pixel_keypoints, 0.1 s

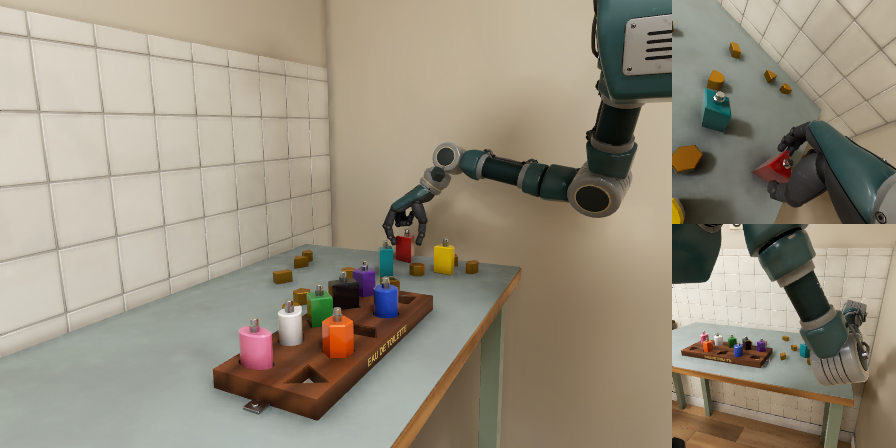R 173 38 1204, 3 98 19, -95 -3 32, 44, tips 15 17 124, 24 76 126, 6 76 125, -10 40 66, -21 39 60. Base. Camera 316, -3 -98 -18

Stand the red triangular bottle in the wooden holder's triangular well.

R569453501577525504560525498t500511500i500487500m500488500r500501499l500500499 B500500500
